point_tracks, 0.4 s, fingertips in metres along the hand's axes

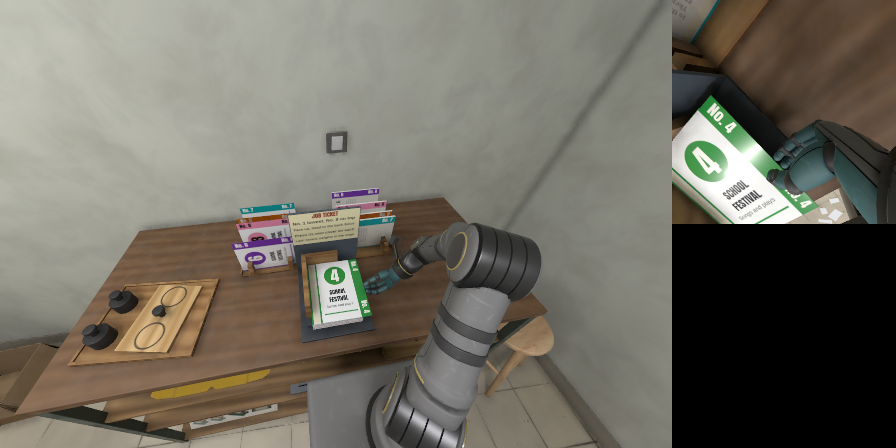R 98 197 709, -94 33 9, 30 67 68, 12, tips 13 27 104, 18 52 105, 3 52 105. Base. Camera 695, 0 -74 -67
0: (402.6, 273.4, 0.699)
1: (365.0, 282.6, 0.698)
2: (367.1, 287.6, 0.720)
3 thumb: (0.013, 0.027, 0.104)
4 index: (0.018, 0.052, 0.105)
5 middle: (0.003, 0.052, 0.105)
base: (0.000, 0.000, 0.000)

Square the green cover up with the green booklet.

0: (394.0, 273.0, 0.699)
1: (356.3, 282.3, 0.698)
2: (358.7, 287.4, 0.721)
3 thumb: (0.012, 0.027, 0.104)
4 index: (0.018, 0.051, 0.105)
